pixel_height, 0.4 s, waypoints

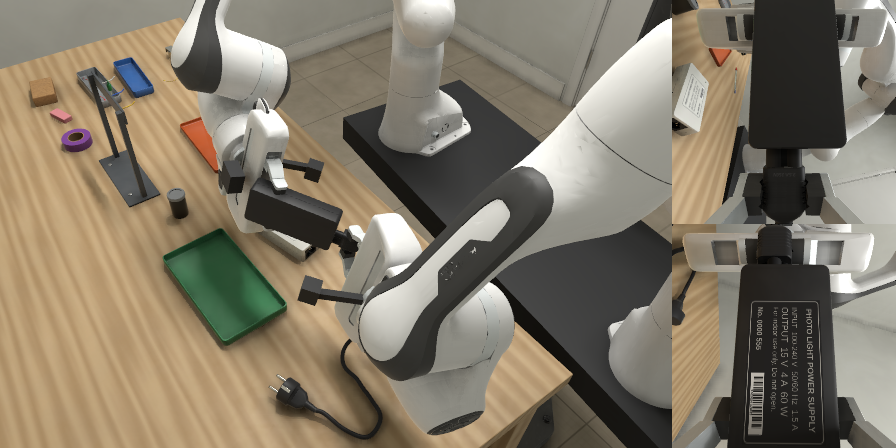R -85 578 603, 40 7 -91, 27 -96 5, 57. L 26 614 558, -40 -6 91, 26 -96 6, 25. Camera 795, 0 72 70, 100 -1 0

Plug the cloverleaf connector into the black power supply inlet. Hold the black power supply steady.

R276205216500500500490 L347242183500500500475
